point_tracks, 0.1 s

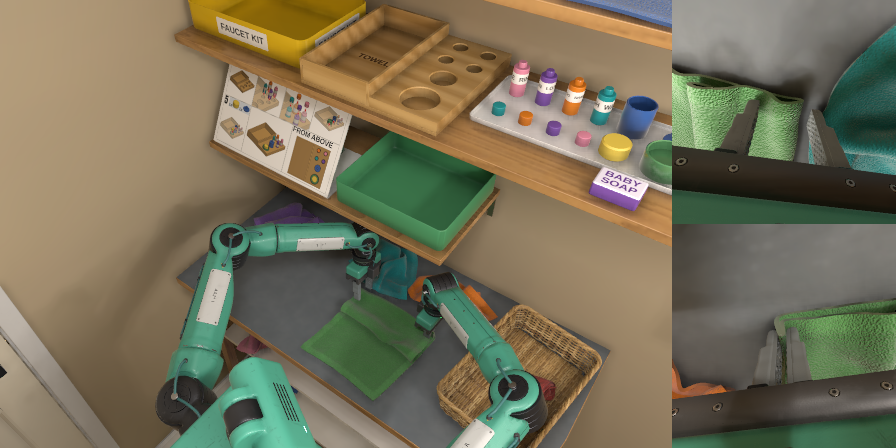R 260 302 1574, -2 67 74, -65 55 -52, 6. L 81 197 1678, 1 80 60, 62 -48 62, 49. Base. Camera 1362, -4 -70 -71
0: (434.5, 306.7, 1.486)
1: (430.6, 327.8, 1.581)
2: (425.3, 333.9, 1.568)
10: (362.8, 258.5, 1.606)
11: (368.9, 282.9, 1.699)
12: (355.3, 295.6, 1.657)
base: (0.000, 0.000, 0.000)

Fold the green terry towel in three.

0: (434.4, 307.1, 1.486)
1: (430.5, 328.2, 1.582)
2: (425.3, 334.3, 1.568)
10: (362.9, 258.7, 1.607)
11: (368.9, 283.1, 1.700)
12: (355.4, 295.8, 1.657)
